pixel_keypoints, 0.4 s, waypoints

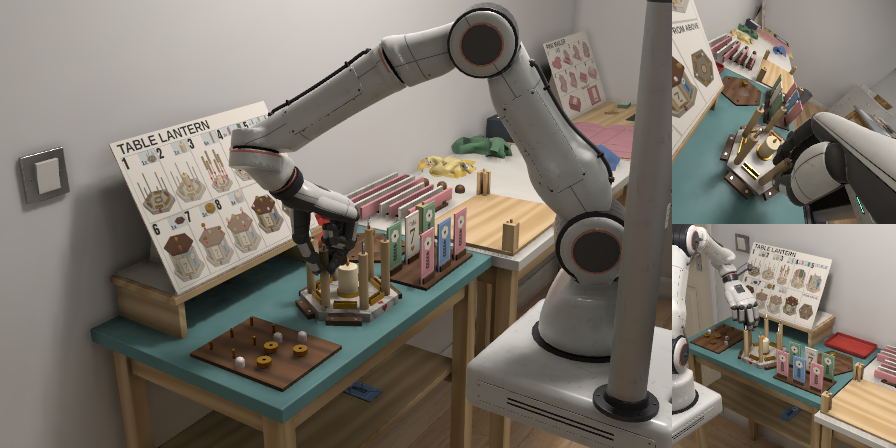R -23 74 1510, 4 92 39, 84 -25 48, 6, tips 21 51 176, 34 83 178, 9 75 177, -14 59 81, -30 59 76. Base. Camera 720, -3 -93 -35

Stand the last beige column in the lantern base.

R484472501483562502492558500t501504499i499497499m500498499r500500499l501500501 B500500500
